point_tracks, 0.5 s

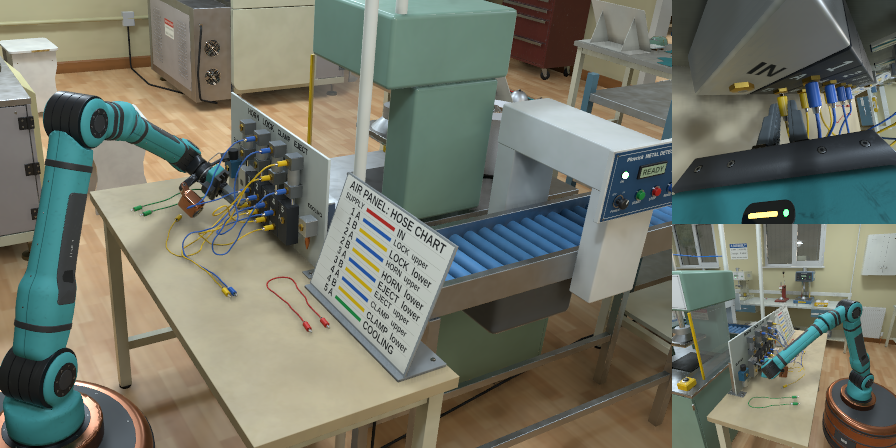R -287 -62 2198, 76 64 -9, 33 -51 -80, 12. Camera 984, 5 -90 -44
0: (208.4, 176.5, 2.209)
1: (237.2, 205.0, 2.211)
2: (239.7, 199.3, 2.185)

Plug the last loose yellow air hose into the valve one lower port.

0: (211.1, 176.4, 2.213)
1: (240.6, 203.6, 2.210)
2: (242.1, 200.0, 2.194)
